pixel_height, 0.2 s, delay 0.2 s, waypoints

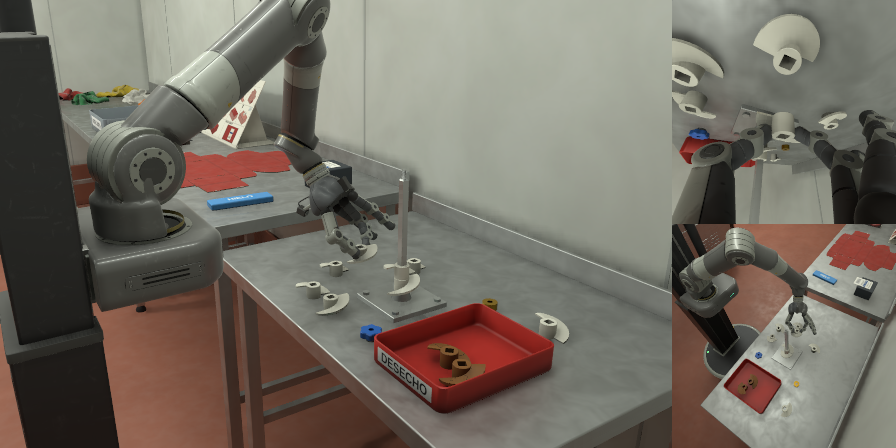R 46 520 1335, 51 82 -27, 54 -5 84, 26, tips 0 -27 175, 30 104 171, 0 22 178, -30 105 171. Camera 610, 0 33 94, 100 1 0

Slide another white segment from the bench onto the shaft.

R359228134500500500486t500515495i500491504m500477491r500494503
